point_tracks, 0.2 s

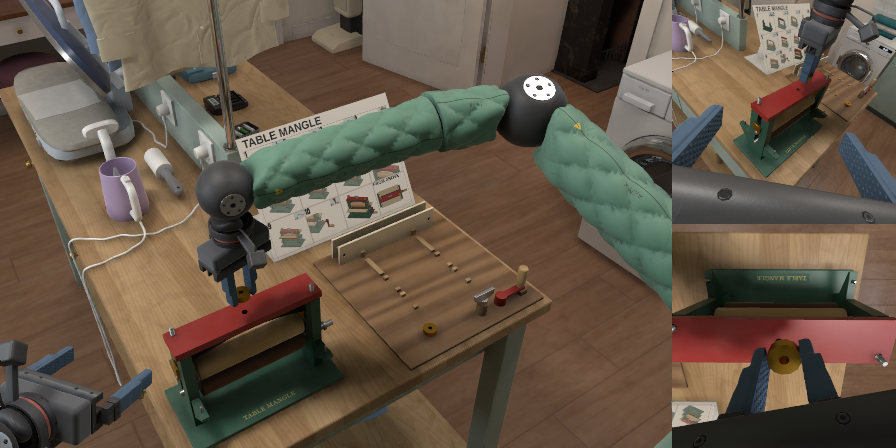R -158 114 1090, 2 79 62, -70 45 -56, 29. L -302 188 847, 31 -25 92, 94 19 -27, 110. Base. Camera 1032, -1 -79 -62
0: (232.0, 235.6, 1.016)
1: (251.5, 284.0, 1.103)
2: (228.9, 298.9, 1.076)
10: (34.6, 415.7, 0.737)
11: (145.8, 380.3, 0.829)
12: (61.0, 355.0, 0.865)
base: (0.000, 0.000, 0.000)

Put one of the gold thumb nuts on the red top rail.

0: (194.7, 239.1, 0.998)
1: (209.7, 291.5, 1.079)
2: (200.7, 298.7, 1.067)
